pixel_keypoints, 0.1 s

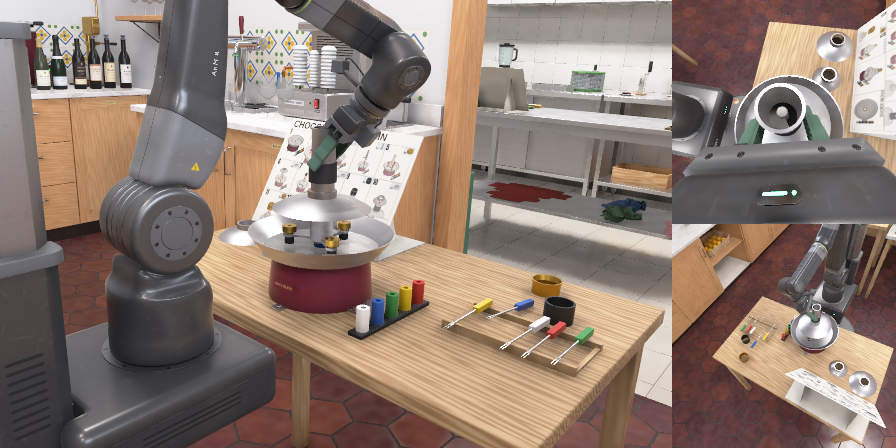R -23 -115 1089, -59 65 49, 46 -23 86, 50. Base. Camera 1219, 3 -96 -29

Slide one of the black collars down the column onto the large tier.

R525343504478419508494412500 B500500500
